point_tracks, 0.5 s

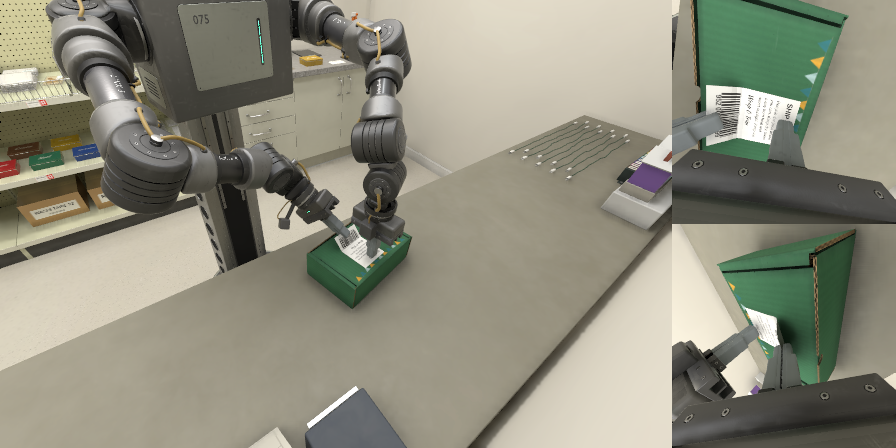R 19 22 766, 69 65 31, -55 20 81, 0. L 87 66 730, -4 74 67, 74 48 -48, 0. Camera 630, 4 -75 -66
0: (308.6, 199.8, 0.729)
1: (344.9, 230.9, 0.758)
2: (340.4, 232.3, 0.774)
10: (378.0, 212.4, 0.650)
11: (374.4, 252.4, 0.726)
12: (367.8, 248.1, 0.735)

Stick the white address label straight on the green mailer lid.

0: (305.9, 196.6, 0.723)
1: (343.4, 227.9, 0.749)
2: (336.0, 230.1, 0.775)
10: (377.5, 216.2, 0.658)
11: (374.0, 255.5, 0.734)
12: (367.5, 251.2, 0.743)
